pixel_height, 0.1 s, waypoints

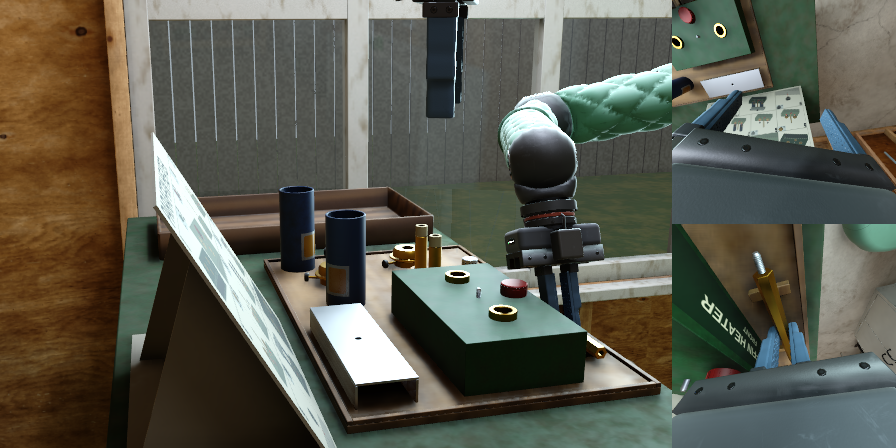R 281 360 912, 9 93 -37, 97 0 23, 15. L 90 55 650, 0 100 0, -20 0 -98, 110. Camera 388, 0 24 97, 100 1 0

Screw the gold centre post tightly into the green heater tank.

R563307048501500501491 L445094333500500500500
